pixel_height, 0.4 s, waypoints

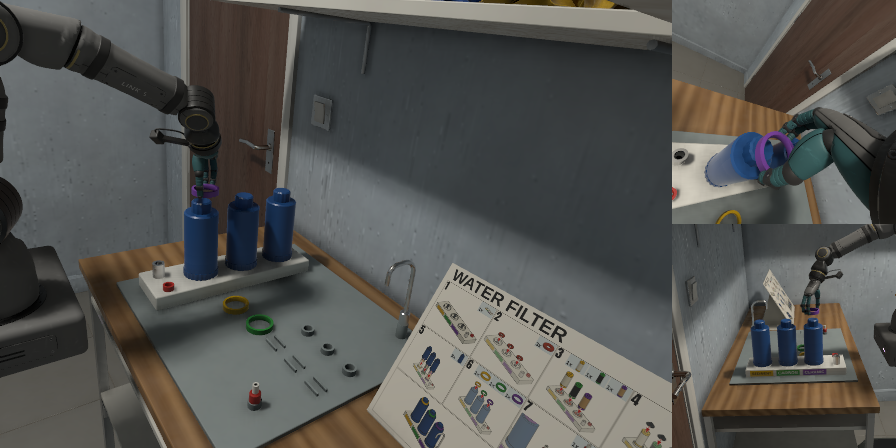R -244 346 936, 0 100 0, 2 0 100, 52, tips 12 5 105, 20 70 106, 5 71 105. Base. Camera 608, 5 39 92, 99 -12 0

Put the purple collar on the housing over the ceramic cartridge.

R201190251501501500485t500507500i500497500m500496499 B500500500
